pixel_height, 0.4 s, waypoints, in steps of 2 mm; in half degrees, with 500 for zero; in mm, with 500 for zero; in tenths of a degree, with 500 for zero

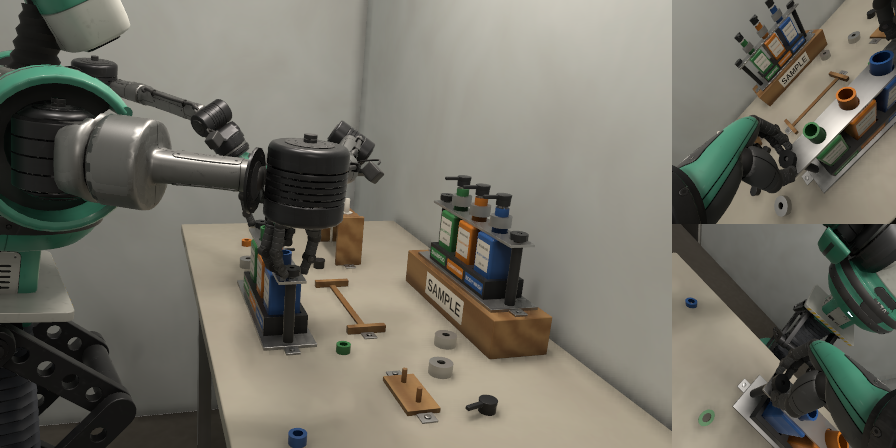R -49 357 1004, 0 100 0, -87 0 -50, 24, tips 16 26 124, 23 64 125, 6 65 125, -10 40 66, -21 39 59. L -126 355 1267, -1 100 0, -100 -1 -4, 24, tips 15 -27 124, 24 -65 126, 6 -67 125, -10 -40 66, -21 -39 59. Base. Camera 1293, 2 27 96, 100 -6 0

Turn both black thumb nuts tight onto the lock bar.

R291267468500546500483t501513497i499495499m500495498r500500496l501501496 L260220468500553500483t501488497i499507499m500506498r500500495l501499495 B500500500
